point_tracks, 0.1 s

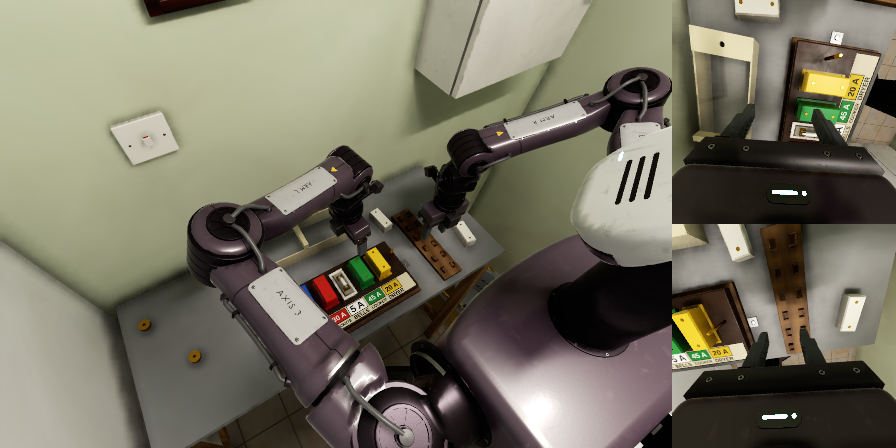R 259 19 931, -2 57 82, 90 -34 26, 44. L 39 38 904, 9 51 85, 55 69 -47, 82. Base. Camera 1734, 2 -57 -82
0: (445.2, 202.2, 0.833)
1: (422.4, 234.4, 0.923)
2: (442.4, 226.0, 0.940)
10: (347.4, 212.5, 0.802)
11: (361.9, 251.9, 0.880)
12: (339.0, 224.0, 0.928)
base: (0.000, 0.000, 0.000)

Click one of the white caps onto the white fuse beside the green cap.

0: (460.2, 198.5, 0.855)
1: (436.5, 230.1, 0.946)
2: (456.4, 222.5, 0.961)
10: (359.3, 201.4, 0.833)
11: (373.7, 239.1, 0.913)
12: (350.5, 212.8, 0.960)
